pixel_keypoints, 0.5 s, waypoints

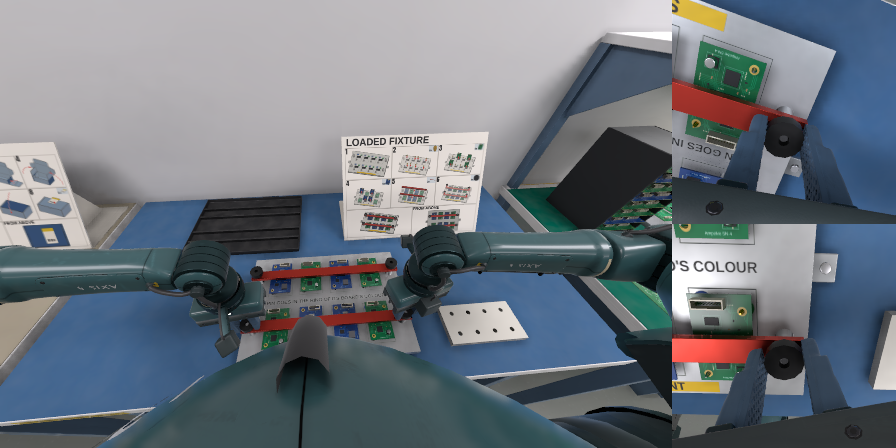R 150 186 482, 0 70 71, 95 -23 23, 29. L -185 208 464, 1 70 71, -98 13 -12, 28. Base. Camera 537, 0 -70 -72

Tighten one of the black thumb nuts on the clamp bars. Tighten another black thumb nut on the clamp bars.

R583584498564622521572632477 L390607501408643517413653485 B500500500
